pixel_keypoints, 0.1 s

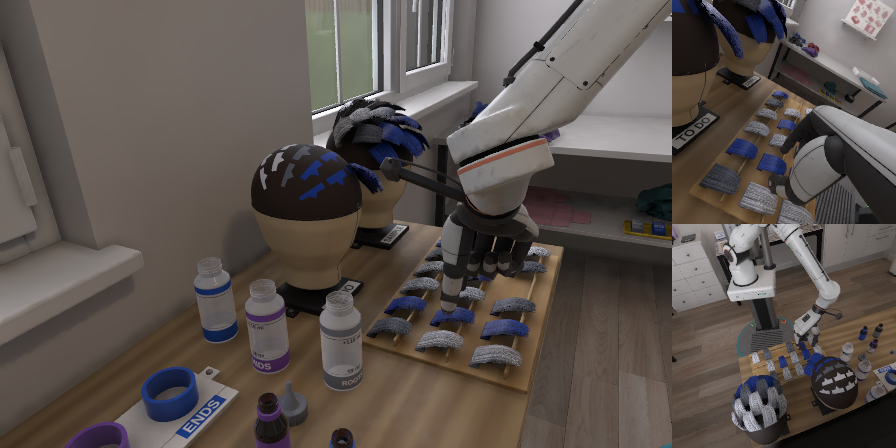R 179 99 692, -10 88 46, 48 -36 80, 26, tips 22 34 176, 22 100 178, 9 62 104, -14 57 93, -30 56 84. Base. Camera 449, -4 -92 -39

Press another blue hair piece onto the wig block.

R637497501614615497623591502t500500500i500499500m500500502r500500500l500500500 B500500500
